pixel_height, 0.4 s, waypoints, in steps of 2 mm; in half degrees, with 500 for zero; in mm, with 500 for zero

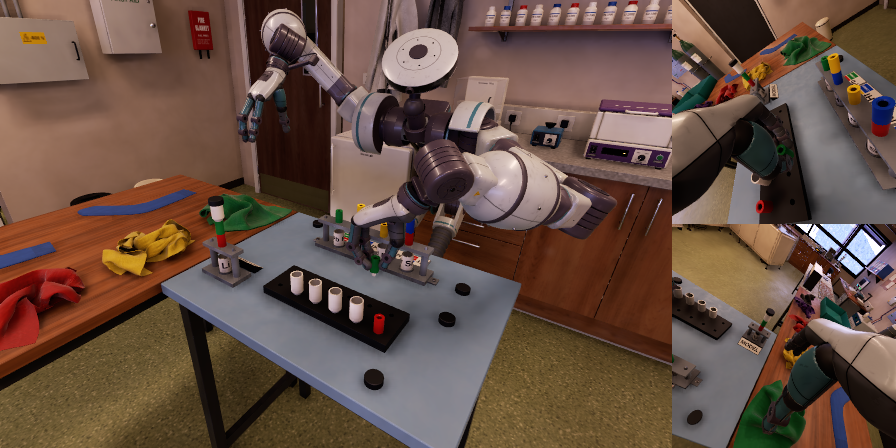R -189 223 1037, 0 100 0, -59 0 -81, 119, tips 21 -14 152, 30 130 154, 6 130 155. L 89 412 657, 1 100 1, 91 0 -42, 10, tips 21 -41 152, 33 -71 155, 9 -71 154. Camera 1374, 0 45 90, 100 -1 0

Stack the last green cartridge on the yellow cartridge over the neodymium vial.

R268130576500500500500 L381224501501473500490t502486496i498508497m500506497
